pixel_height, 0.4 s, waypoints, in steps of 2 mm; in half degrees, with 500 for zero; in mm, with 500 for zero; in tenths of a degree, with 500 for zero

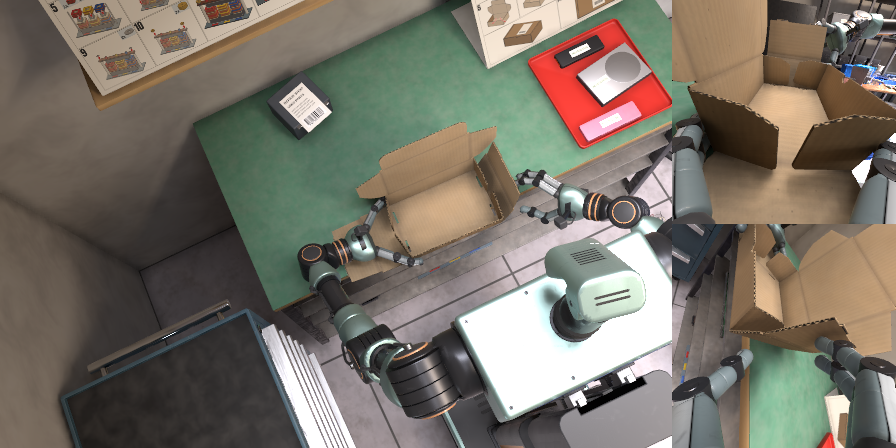R 215 1649 532, -84 42 34, -19 -81 55, 68, tips 0 -43 146, 12 41 146, -12 42 147. L -59 1720 489, 90 19 40, 42 -8 -90, 126, tips 0 95 132, 12 -85 141, -12 -86 139. Base. Camera 2571, -12 95 28, 99 13 0

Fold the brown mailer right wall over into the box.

R514190463515465488499t500500500i500501501m500500500 L406224425499499500500t500482510i500516506m500514506 B500500500
